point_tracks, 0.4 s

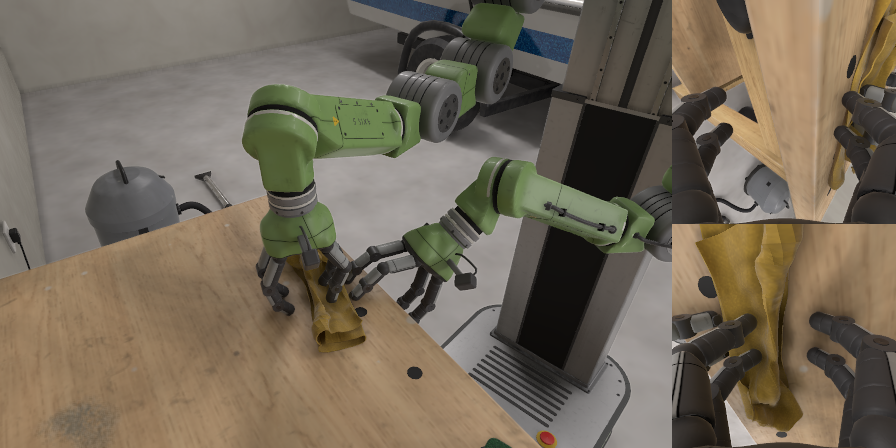R -42 96 676, 7 80 59, -95 23 -20, 45, tips 18 -31 147, 18 30 147, -18 30 147, -18 -30 146. L 64 117 729, -71 68 19, -63 -50 -59, 100, tips 18 58 147, 18 -58 147, -18 -58 147, -18 58 147. Camera 1364, -3 -82 -58
0: (295.4, 222.4, 0.605)
1: (327.3, 284.9, 0.682)
2: (283.2, 296.8, 0.669)
3: (0.018, -0.031, 0.147)
4: (0.018, 0.030, 0.147)
5: (-0.018, 0.030, 0.147)
6: (-0.018, -0.030, 0.146)
10: (435.9, 247.5, 0.706)
11: (352.6, 283.1, 0.693)
12: (398.7, 315.0, 0.765)
13: (0.018, 0.058, 0.147)
14: (0.018, -0.058, 0.147)
15: (-0.018, -0.058, 0.147)
16: (-0.018, 0.058, 0.147)

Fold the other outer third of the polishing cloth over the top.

0: (294.3, 222.6, 0.604)
1: (323.6, 286.6, 0.681)
2: (278.5, 297.4, 0.666)
5: (-0.018, 0.030, 0.146)
6: (-0.018, -0.030, 0.147)
10: (435.5, 247.7, 0.706)
11: (352.6, 283.7, 0.694)
12: (398.2, 315.0, 0.764)
13: (0.019, 0.056, 0.147)
14: (0.018, -0.059, 0.147)
16: (-0.018, 0.056, 0.146)
